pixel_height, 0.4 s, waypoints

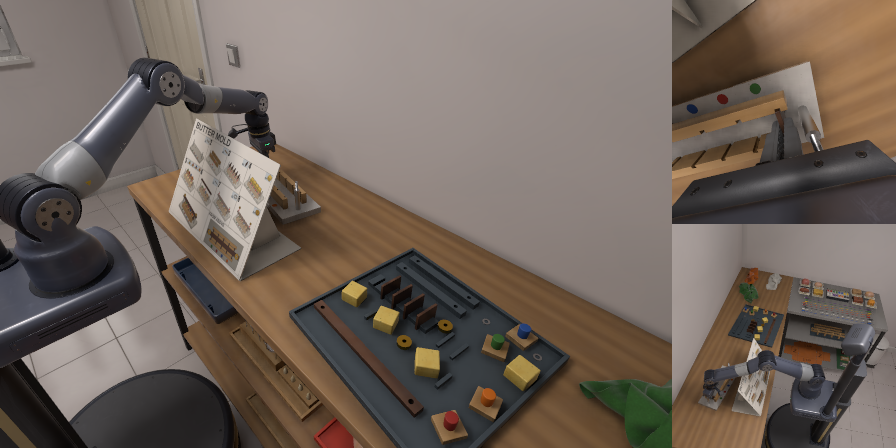R -241 588 1192, 6 100 3, -51 0 86, 5. Base. Camera 649, 0 57 82, 100 0 0

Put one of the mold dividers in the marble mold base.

R266166061500500500510 B500500500
